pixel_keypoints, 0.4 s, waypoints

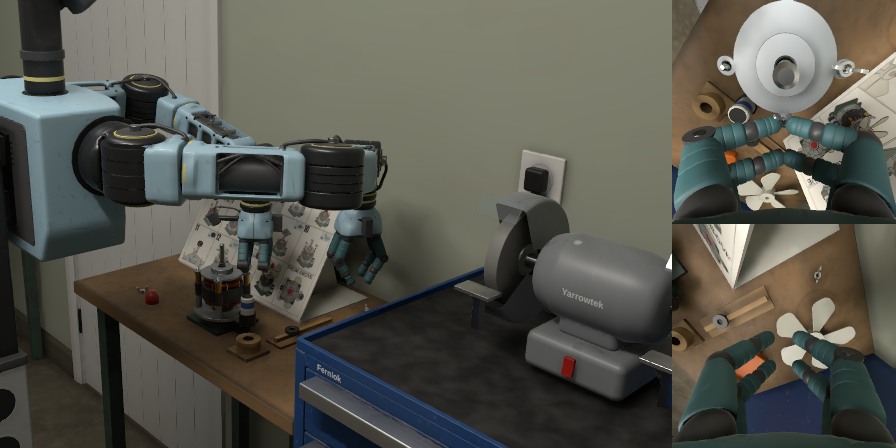R 38 93 1547, -4 95 32, 95 -7 31, 18, tips 19 -17 131, 19 17 131, -19 17 131, -19 -17 131. L -153 98 1584, -4 95 32, 2 -32 95, 3, tips 19 9 109, 19 -10 109, -19 -6 108, -19 6 108. Base. Camera 705, 3 -95 -32

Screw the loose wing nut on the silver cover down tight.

R522481500509574499531571501t500500500i500500500m500500500r500500500 L419489497421575495417580499t500493496i500509494m500507496r500494496 B500500500
